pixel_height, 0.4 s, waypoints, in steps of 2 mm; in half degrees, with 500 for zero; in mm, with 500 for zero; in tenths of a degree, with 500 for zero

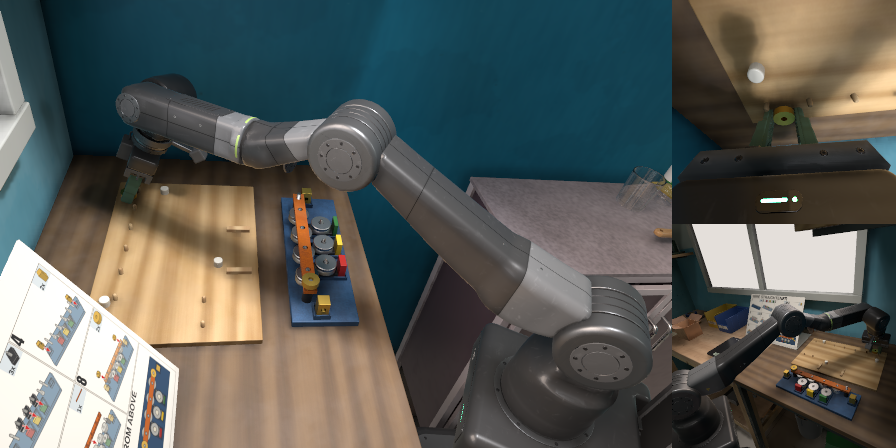R -304 629 762, -37 93 -5, 14 0 -99, 28. Base. Camera 1509, 11 64 76, 99 -17 0

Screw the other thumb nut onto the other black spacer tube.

R138171464500484500473 B500500500
